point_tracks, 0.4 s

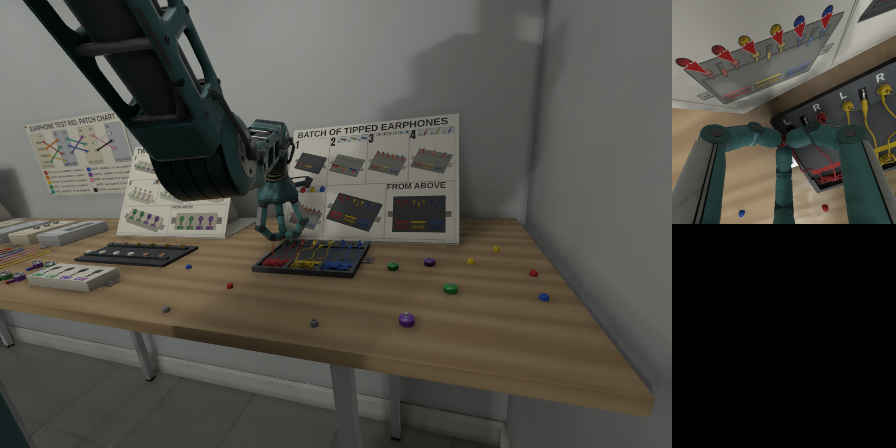R -123 35 713, 10 95 30, 24 27 -93, 8, tips 0 -13 136, 11 6 136, -10 6 136. Base. Camera 255, -10 -95 -30
0: (275.6, 188.2, 0.678)
1: (282.9, 236.1, 0.726)
2: (283.8, 239.8, 0.700)
3: (0.000, -0.013, 0.136)
4: (0.011, 0.006, 0.136)
5: (-0.010, 0.006, 0.136)
base: (0.000, 0.000, 0.000)

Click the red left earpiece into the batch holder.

0: (276.5, 192.5, 0.680)
1: (283.9, 240.4, 0.726)
2: (284.5, 243.2, 0.707)
3: (0.000, -0.012, 0.135)
4: (0.009, 0.005, 0.134)
5: (-0.008, 0.005, 0.134)
